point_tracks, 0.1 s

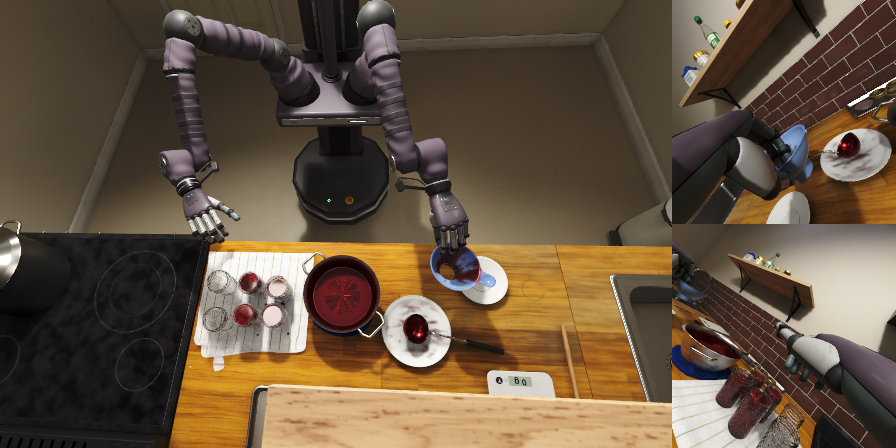R -314 31 902, 42 80 43, 36 30 -89, 0, tips 71 108 89, 22 80 119, 5 84 127, -13 77 120, -31 68 103. L 282 65 841, 18 80 57, -16 -54 82, 0, tips 16 -34 139, 21 -49 141, 4 -47 139, -13 -48 136, -27 -46 121. Camera 1003, -7 -39 -92
0: (199.8, 198.9, 0.850)
1: (224.9, 232.7, 0.911)
2: (225.3, 235.0, 0.894)
3: (0.071, 0.108, 0.089)
4: (0.022, 0.080, 0.119)
5: (0.005, 0.084, 0.127)
6: (-0.013, 0.077, 0.120)
7: (-0.031, 0.068, 0.103)
10: (441.2, 210.3, 0.773)
11: (439.2, 245.3, 0.850)
12: (442.5, 249.8, 0.833)
13: (0.016, -0.034, 0.139)
14: (0.021, -0.049, 0.141)
15: (0.004, -0.047, 0.139)
16: (-0.013, -0.048, 0.136)
17: (-0.027, -0.046, 0.121)

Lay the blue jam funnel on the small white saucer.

0: (199.8, 198.9, 0.850)
1: (224.9, 232.7, 0.911)
2: (225.2, 235.0, 0.893)
3: (0.071, 0.109, 0.089)
4: (0.023, 0.080, 0.119)
6: (-0.013, 0.078, 0.120)
7: (-0.031, 0.067, 0.102)
10: (457.3, 214.3, 0.797)
11: (454.9, 247.7, 0.874)
12: (458.6, 252.1, 0.857)
13: (0.015, -0.048, 0.135)
14: (0.020, -0.039, 0.136)
15: (0.004, -0.044, 0.137)
16: (-0.012, -0.046, 0.135)
